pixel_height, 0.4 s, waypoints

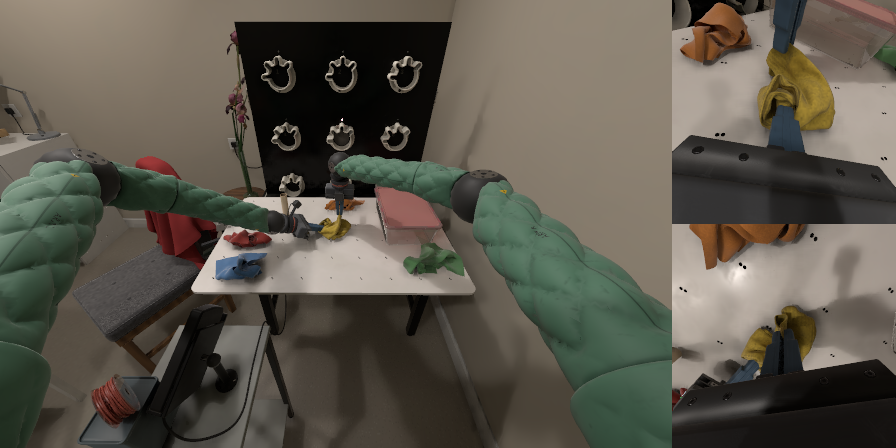R 16 569 848, 0 100 0, 100 0 -9, 3. L -60 614 792, 82 42 38, 42 0 -91, 0. Base. Head 2 36. Camera 638, 0 60 80, 100 0 0

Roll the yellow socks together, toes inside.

R344211060500518500499 L320228022500500500501 B500500500 E500500
